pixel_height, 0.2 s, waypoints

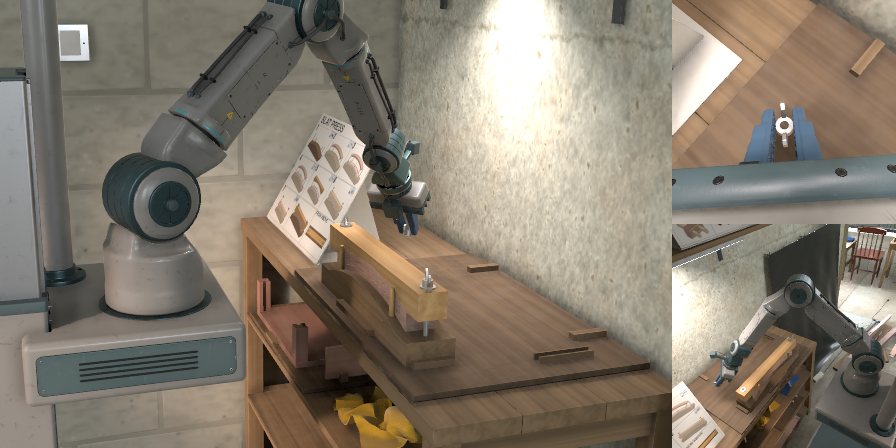R 152 484 1773, 26 81 53, 89 0 -45, 16. Base. Camera 596, 0 26 97, 100 -1 0

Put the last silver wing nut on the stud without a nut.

R393220128500481500484 B500500500
